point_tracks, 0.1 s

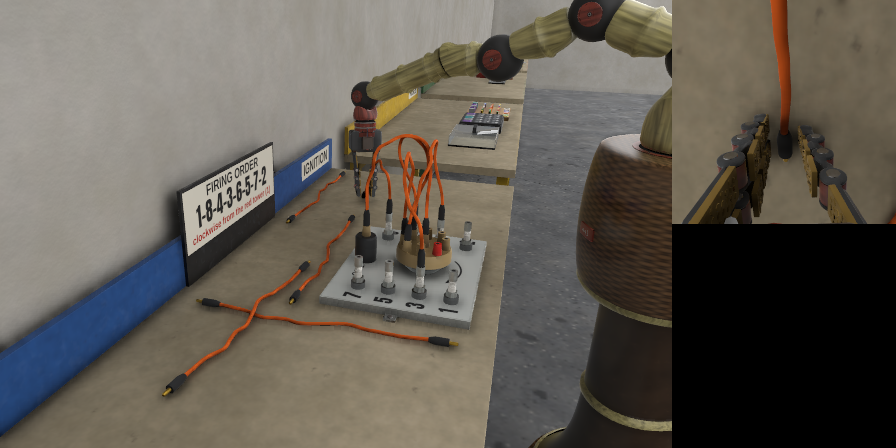R 89 -105 1697, 2 96 27, -99 5 -13, 27. Base. Camera 572, 1 -93 -37
0: (364.1, 148.9, 1.664)
1: (371.8, 188.0, 1.700)
2: (356.6, 188.7, 1.694)
base: (0.000, 0.000, 0.000)

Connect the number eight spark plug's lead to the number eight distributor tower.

0: (364.2, 150.1, 1.665)
1: (371.8, 189.1, 1.701)
2: (356.5, 189.8, 1.695)
